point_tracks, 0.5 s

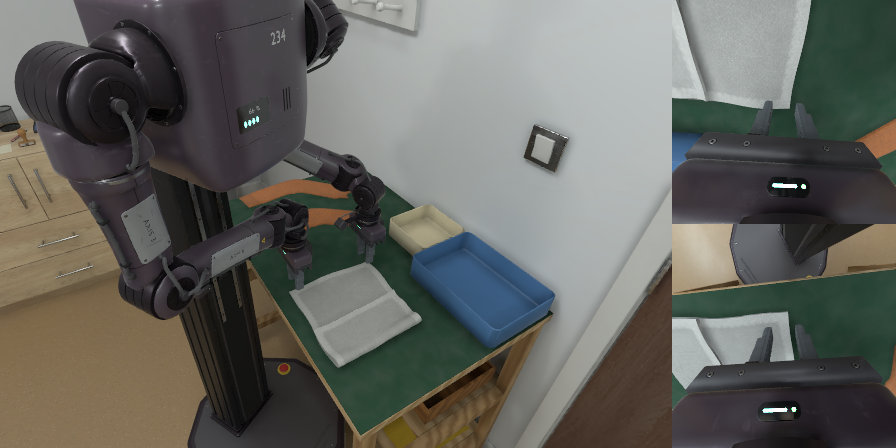R -105 147 1051, 0 80 60, -50 -52 69, 32. L 82 86 1132, 0 80 60, -50 -52 69, 32. Base. Camera 803, 1 -79 -61
0: (292.1, 243.9, 0.979)
1: (299.4, 285.3, 1.033)
2: (290.7, 272.9, 1.069)
10: (366.2, 219.2, 1.060)
11: (359.0, 248.2, 1.150)
12: (369.3, 258.8, 1.114)
base: (0.000, 0.000, 0.000)

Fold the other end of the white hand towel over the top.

0: (290.6, 242.4, 0.984)
1: (297.8, 283.5, 1.039)
2: (289.3, 271.2, 1.074)
10: (364.4, 218.2, 1.064)
11: (357.4, 246.9, 1.155)
12: (367.5, 257.5, 1.119)
base: (0.000, 0.000, 0.001)
